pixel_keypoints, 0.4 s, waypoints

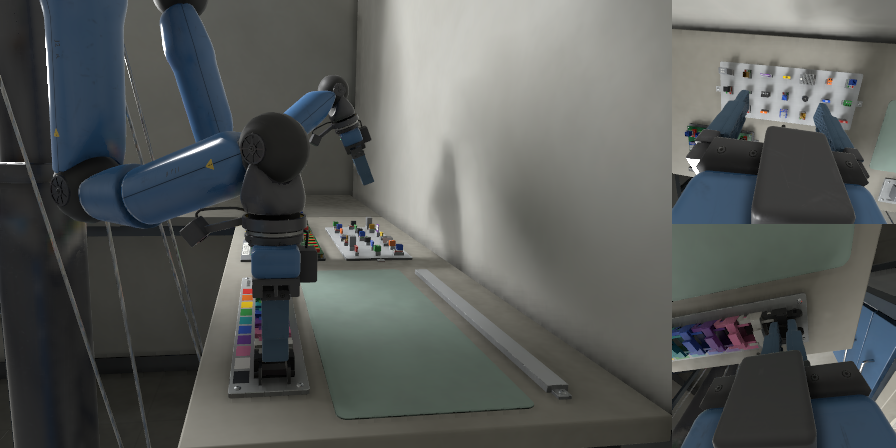R -69 139 579, -2 98 18, 15 18 -97, 12. L 74 -128 1307, 36 87 33, 7 33 -94, 94. Base. Camera 278, 2 -98 -17

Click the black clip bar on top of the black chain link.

R438524500438672489439683509 L510359500529432500525417500 B500500500
